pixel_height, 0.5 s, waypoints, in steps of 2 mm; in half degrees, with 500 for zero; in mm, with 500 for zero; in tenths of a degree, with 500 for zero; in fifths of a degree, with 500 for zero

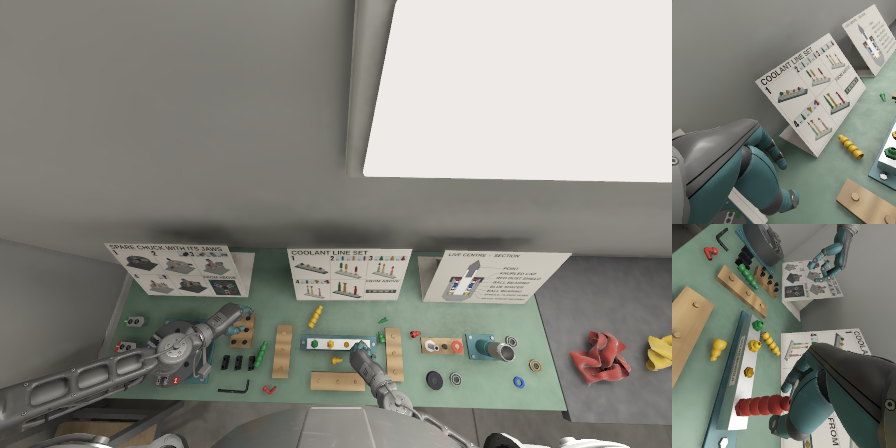R 97 865 -122, 22 90 37, -86 1 50, 20, tips 15 22 124, 15 71 125, 6 44 74, -10 40 66. L -293 792 -29, 18 98 -10, -47 -1 -88, 18, tips 15 -24 124, 15 -70 125, 6 -44 74, -10 -40 66. Base. Head 0 69. Camera 1816, 0 93 36, 100 0 0

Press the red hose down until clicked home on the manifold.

R363348479456500526501t500500500i500500500m500500500r500500500 L245320512t500500500i500500500m500500500r500500500 B500500500 E499500
